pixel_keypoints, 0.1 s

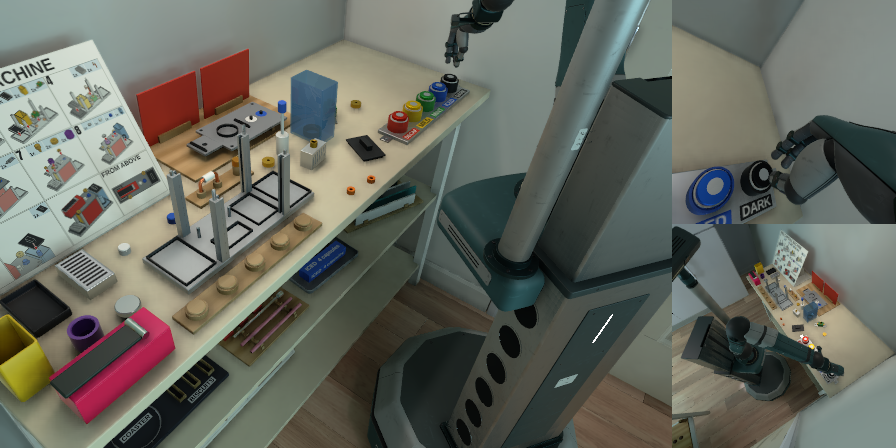R 317 -437 1331, -7 74 67, -15 -67 73, 16, tips 15 32 121, 26 63 127, 5 62 126. Base. Camera 1471, 7 -74 -66

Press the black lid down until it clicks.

R630165482624244472616227493t500480501i500517500m499519500 B500500500
